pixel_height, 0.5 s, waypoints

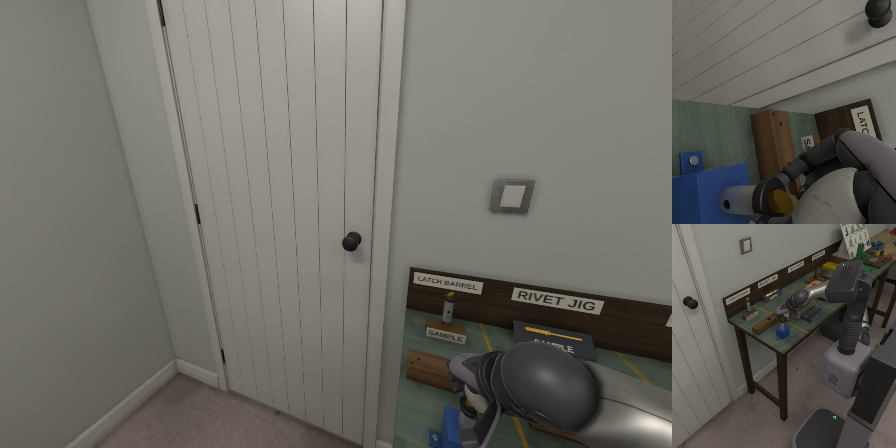R 215 382 265, 24 97 4, -18 0 98, 15, tips 13 19 104, 13 56 105, 6 36 60, -8 34 54. Base. Camera 488, 0 28 96, 100 0 0

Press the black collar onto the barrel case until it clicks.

R469401112500500500485t500508498i501493498m500500495r500500497
